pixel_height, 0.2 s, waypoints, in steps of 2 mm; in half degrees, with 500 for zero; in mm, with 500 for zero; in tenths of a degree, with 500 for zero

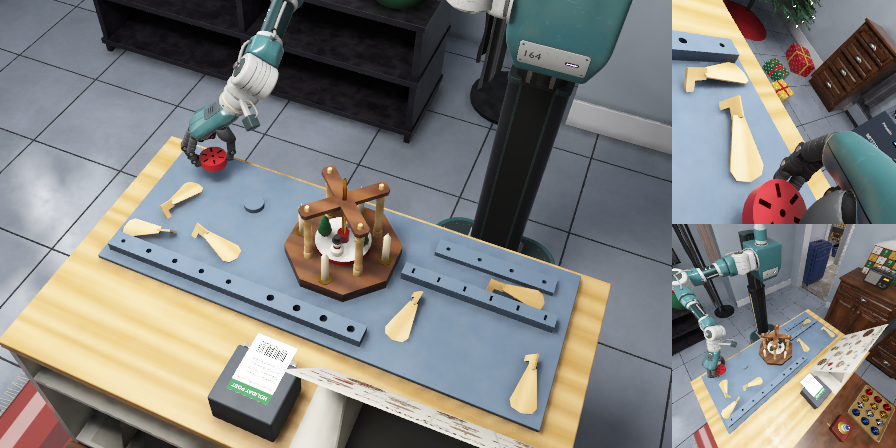R -253 1078 1061, -2 100 1, -99 -2 -17, 52, tips 15 11 124, 24 78 126, 7 79 125, -9 40 59, -21 39 54. Base. Camera 1948, 1 78 63, 100 -1 0

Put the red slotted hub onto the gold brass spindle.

R237152466501475500486t501518498i499490499m500491498r500501498l500501499 B500500500
